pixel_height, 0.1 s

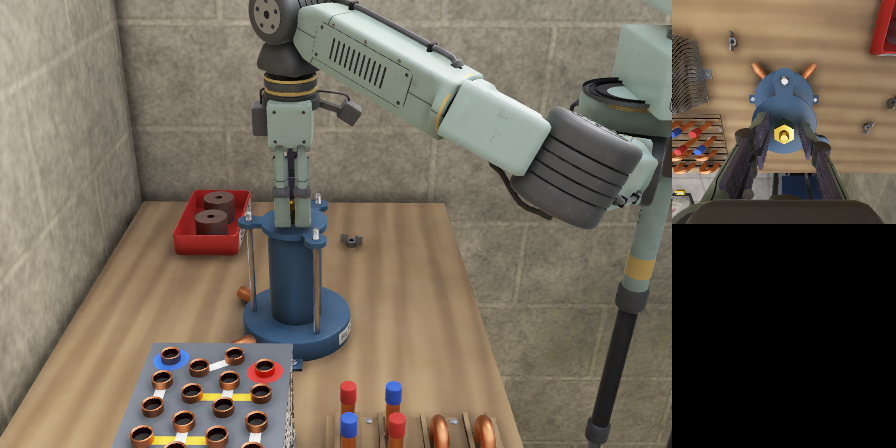R -53 379 806, 0 100 0, 0 0 100, 38. Base. Camera 568, 0 45 89, 100 0 0

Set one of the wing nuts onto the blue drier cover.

R293193206 B500500500
